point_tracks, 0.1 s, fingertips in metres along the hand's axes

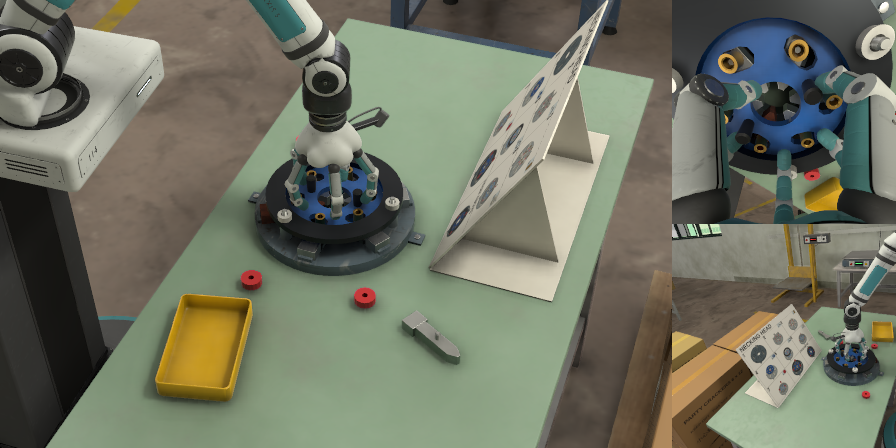R -10 -53 1868, 2 73 68, -43 62 -66, 81, tips 0 -49 147, 57 -16 147, 28 40 147, -28 39 147, -56 -15 147. Base. Camera 2108, -2 -73 -68
0: (327.3, 134.8, 1.786)
1: (341.6, 173.2, 1.901)
2: (315.5, 209.9, 1.834)
3 thumb: (0.000, -0.049, 0.147)
4 index: (0.057, -0.016, 0.147)
5 middle: (0.028, 0.040, 0.147)
6 ring: (-0.028, 0.039, 0.147)
7 little: (-0.056, -0.015, 0.147)
base: (0.000, 0.000, 0.000)

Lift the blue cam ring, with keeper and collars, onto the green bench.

0: (326.8, 135.1, 1.787)
1: (341.7, 173.6, 1.902)
2: (315.4, 210.5, 1.835)
4 index: (0.020, -0.013, 0.139)
5 middle: (0.029, 0.040, 0.147)
6 ring: (-0.029, 0.040, 0.147)
7 little: (-0.022, -0.014, 0.140)
